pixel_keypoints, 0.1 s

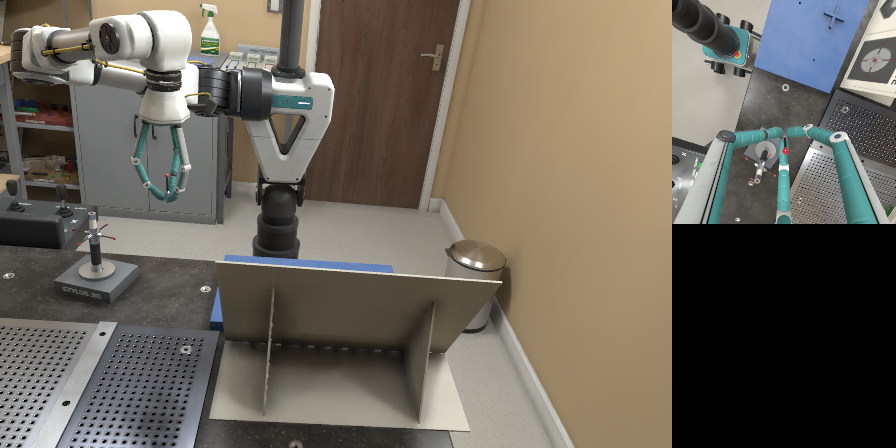R -321 -57 1054, -10 89 44, -13 43 -89, 7, tips 0 -9 199, 8 6 199, -9 5 199. Base. Camera 680, 11 -89 -45

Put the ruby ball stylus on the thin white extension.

R290358497295445495291451501t500510497i487491494m513493495
